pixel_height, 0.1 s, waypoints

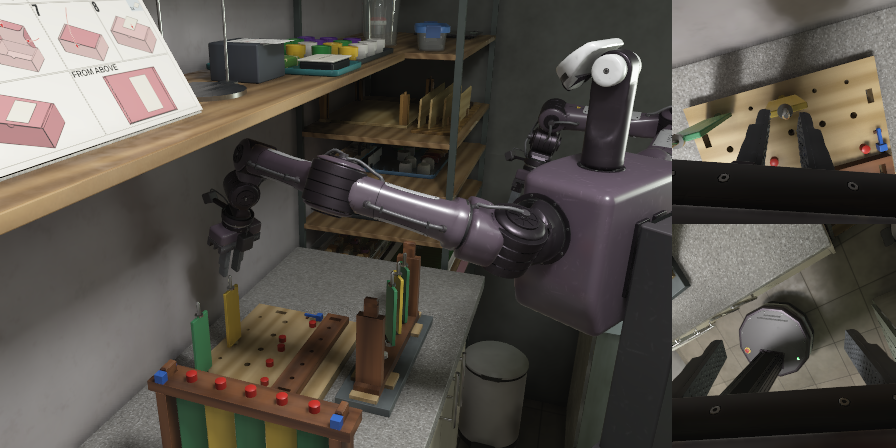R 502 596 1570, -26 96 -14, 68 28 68, 110. L -239 603 1251, -21 96 19, 66 0 75, 25. Base. Camera 828, 0 37 93, 100 0 0

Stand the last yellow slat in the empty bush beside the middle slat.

R519213232500499500500 L229270217500499501500
